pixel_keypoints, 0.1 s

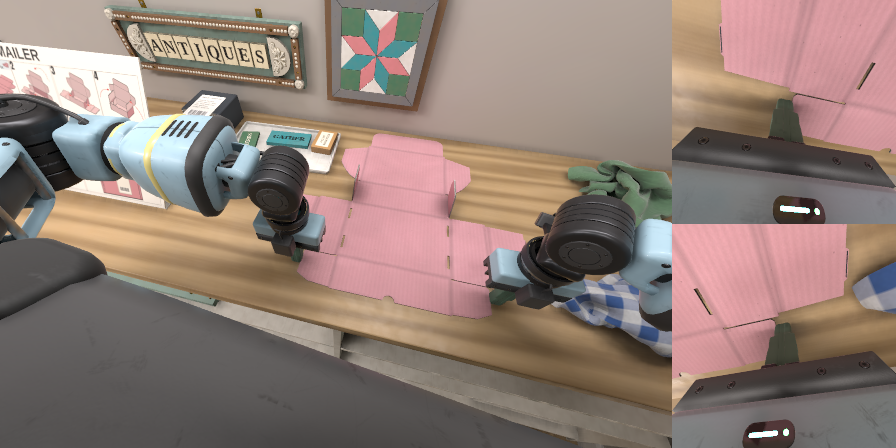R 293 133 466, 0 58 81, 97 19 -14, 0. L -78 62 517, -1 58 81, 97 20 -13, 0. Base. Head 18 54. Camera 468, 0 -59 -81

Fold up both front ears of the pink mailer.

R710564486651603491666609494 L453492499468547498456543500
